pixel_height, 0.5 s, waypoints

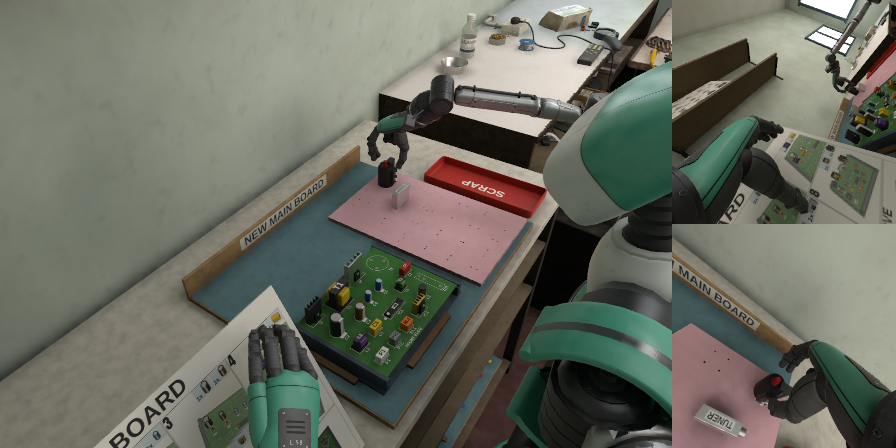R 103 670 1064, -4 100 3, -81 -5 59, 49, tips 15 16 124, 24 81 125, 6 81 125, -10 40 65, -21 39 59. L -88 546 367, -39 59 71, -18 71 -68, 96, tips 15 12 123, 21 -106 124, 4 -106 125, -13 -107 122, -28 -104 102. Base. Camera 765, -2 63 78, 100 3 0

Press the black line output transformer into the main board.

R387171061500500500506t500495500i500501500m500501500r500500501l500500501 L276383220 B500500500
